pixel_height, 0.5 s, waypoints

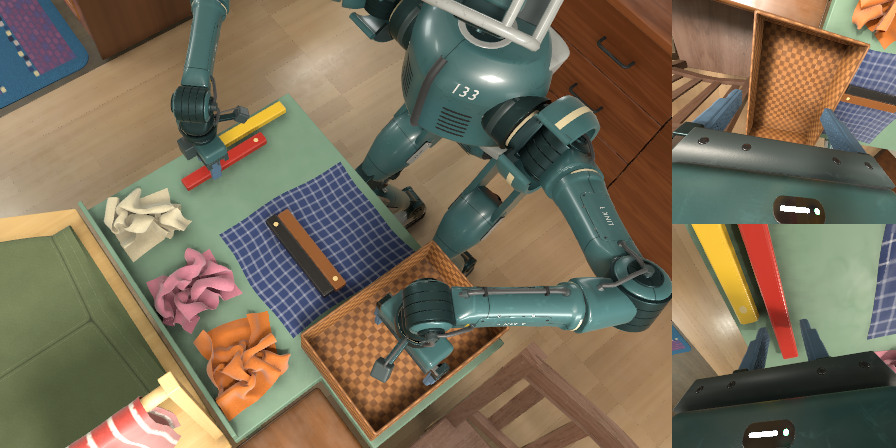R -212 1176 673, 1 100 0, 60 -1 -80, 44. L 152 1007 252, 0 100 0, -61 0 80, 110. Base. Camera 1212, 4 91 42, 100 -4 0

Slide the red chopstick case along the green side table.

R208163033500500500498 L404346205
